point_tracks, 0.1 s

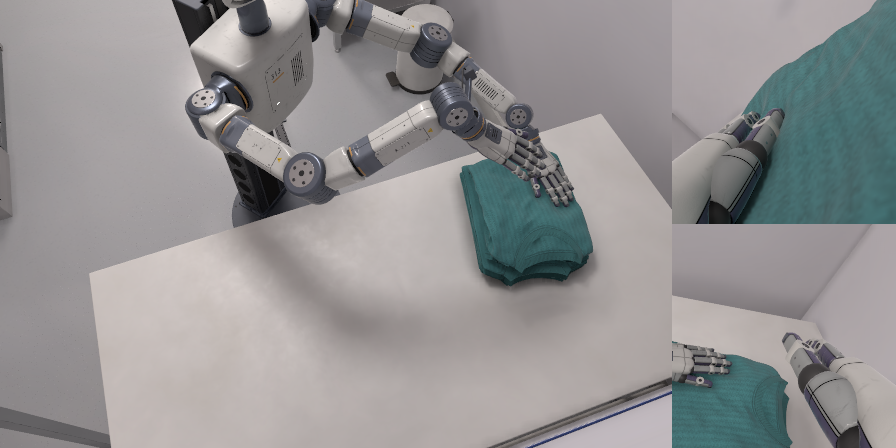R 349 -150 1184, 12 35 93, 96 21 -20, 29, tips 56 104 74, 27 143 96, 4 154 102, -18 145 97, -40 123 85. L 574 -93 1516, 20 73 65, -37 -56 74, 32, tips 56 -104 74, 27 -147 93, 4 -156 98, -18 -146 96, -40 -122 87. Base. Camera 1333, -4 -46 -89
0: (500.1, 128.2, 1.072)
1: (479.8, 154.0, 1.189)
2: (502.2, 158.0, 1.179)
3: (0.056, 0.104, 0.074)
4: (0.027, 0.143, 0.096)
5: (0.004, 0.154, 0.102)
6: (-0.018, 0.145, 0.097)
7: (-0.040, 0.123, 0.085)
10: (537.4, 156.4, 1.438)
11: (529.3, 185.9, 1.535)
12: (541.2, 195.2, 1.497)
13: (0.056, -0.104, 0.074)
14: (0.027, -0.147, 0.093)
15: (0.004, -0.156, 0.098)
16: (-0.018, -0.146, 0.096)
17: (-0.040, -0.122, 0.087)
base: (0.000, 0.000, 0.000)

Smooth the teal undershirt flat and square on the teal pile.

0: (501.5, 129.5, 1.073)
1: (480.8, 155.0, 1.190)
2: (503.3, 159.1, 1.180)
5: (0.004, 0.153, 0.103)
6: (-0.018, 0.144, 0.098)
10: (536.6, 160.5, 1.451)
11: (529.3, 189.8, 1.546)
12: (537.5, 196.7, 1.520)
14: (0.026, -0.139, 0.102)
15: (0.003, -0.150, 0.106)
16: (-0.018, -0.145, 0.098)
17: (-0.040, -0.123, 0.084)
